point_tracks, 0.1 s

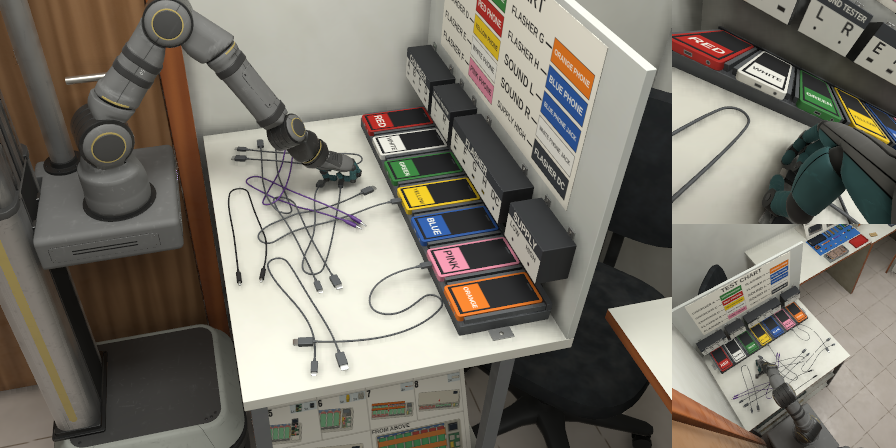R 12 -96 1595, 3 52 85, 100 2 -5, 8, tips 15 25 90, 15 54 92, 5 37 63. Base. Camera 1760, -1 -76 -65
0: (338.7, 147.7, 1.492)
1: (334.0, 180.2, 1.595)
2: (346.4, 180.5, 1.594)
3: (0.015, 0.025, 0.090)
4: (0.015, 0.054, 0.092)
5: (0.005, 0.037, 0.063)
base: (0.000, 0.000, 0.000)

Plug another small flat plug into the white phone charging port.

0: (338.4, 150.8, 1.484)
1: (333.6, 183.4, 1.587)
2: (346.0, 183.6, 1.585)
